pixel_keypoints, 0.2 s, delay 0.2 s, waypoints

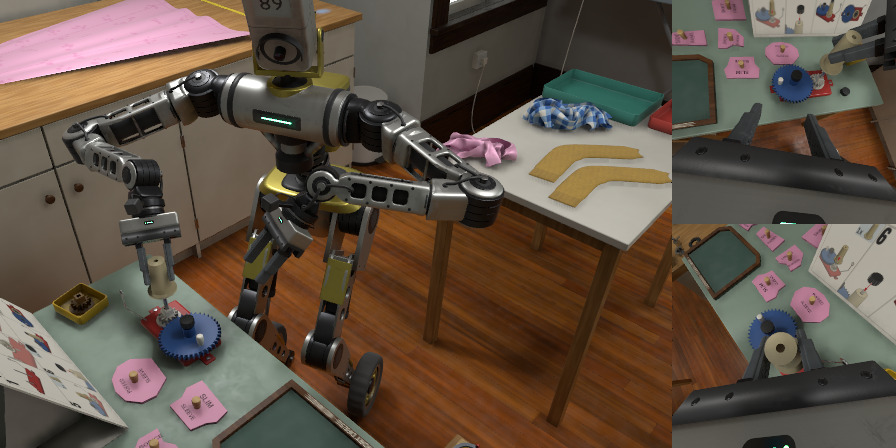R -349 105 1189, 20 98 -9, -96 17 -23, 35. L -153 82 1162, -62 76 20, -42 -54 74, 60. Base. Camera 931, 0 -81 -59

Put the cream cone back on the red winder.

R317518524339602523316608525 L458492500 B500500500
